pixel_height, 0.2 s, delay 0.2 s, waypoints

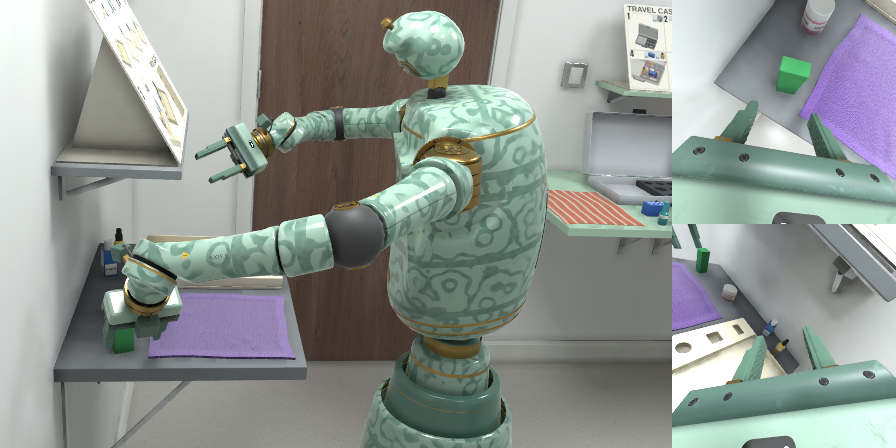R -241 461 1596, -76 29 -59, -58 -72 38, 50. L -284 622 1115, -28 82 49, 87 0 50, 68. Base. Camera 679, 3 34 94, 100 -8 0

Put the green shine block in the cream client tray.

R207166217500500500500 L124331047499500501492 B500500500
